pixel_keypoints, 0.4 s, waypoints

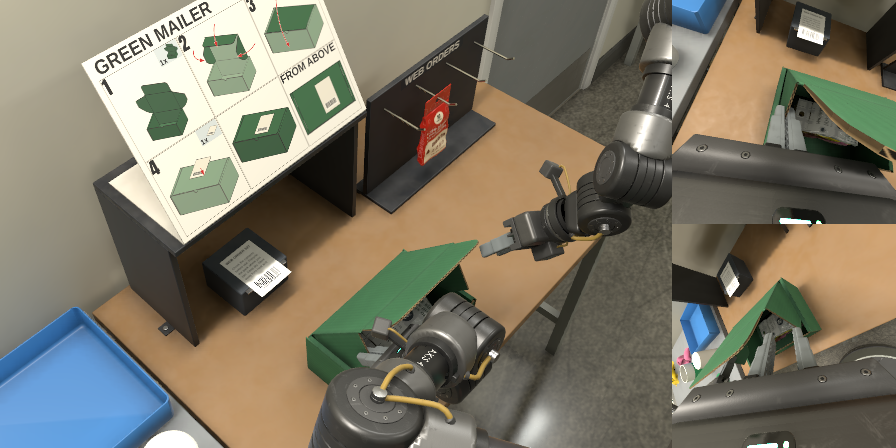R 256 40 1199, -57 33 75, 79 -5 62, 26. L 50 207 1162, -52 8 85, 65 -60 46, 2. Base. Camera 1190, 0 -64 -76

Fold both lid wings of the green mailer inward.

R730461479656508467678521471 L576705501534691500527702502 B500500500
